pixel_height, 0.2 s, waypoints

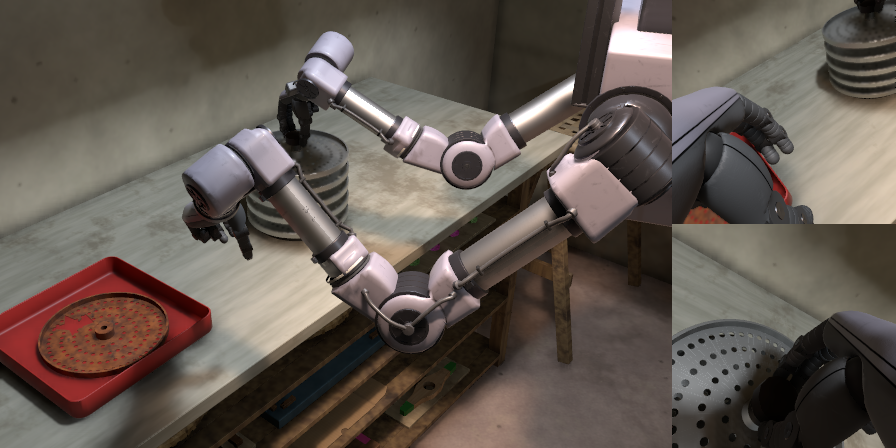R -86 670 1437, 0 100 -1, -57 0 82, 34, tips 16 22 124, 23 72 125, 5 69 124, -12 43 56, -28 40 51. L -161 656 1014, 23 96 18, 56 2 -83, 49, tips 15 -15 124, 23 -79 125, 5 -78 125, -11 -40 66, -27 -37 59. Base. Camera 866, 0 52 85, 100 1 0

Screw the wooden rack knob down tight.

R294135197500499500486t501505499i500497500m500498499r500500500l500500500 L235241211500500500501t500500500i500500500m500500500r500500500l500500500 B500500500
